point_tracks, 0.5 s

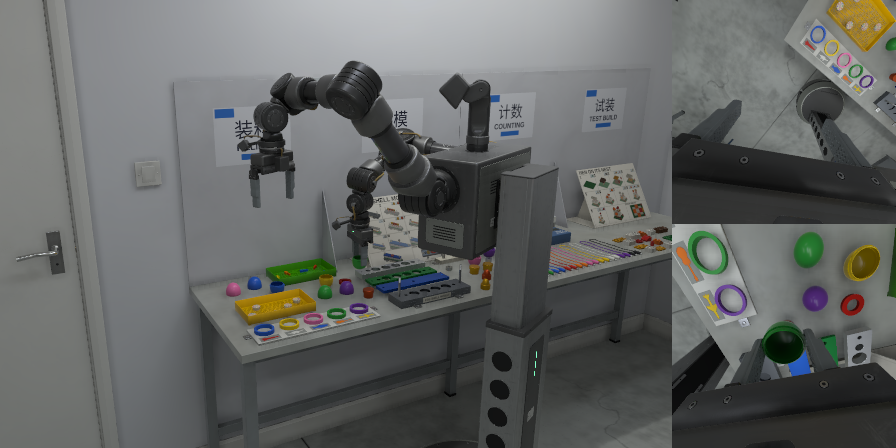R 83 125 2111, 1 96 29, -42 -26 87, 52. L -162 -67 1566, 1 96 28, 64 -22 74, 110. Base. Camera 1660, 0 -96 -28
0: (358.9, 225.9, 2.077)
1: (363.5, 262.0, 2.080)
2: (354.1, 255.6, 2.143)
10: (271.0, 151.3, 1.532)
11: (290.0, 192.7, 1.614)
12: (254.3, 202.2, 1.517)
base: (0.000, 0.000, 0.000)

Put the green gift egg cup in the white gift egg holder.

0: (359.5, 225.7, 2.078)
1: (363.9, 261.7, 2.082)
2: (354.8, 255.5, 2.143)
10: (271.4, 150.8, 1.534)
11: (290.3, 192.1, 1.616)
12: (254.7, 201.5, 1.520)
base: (0.003, 0.000, 0.068)
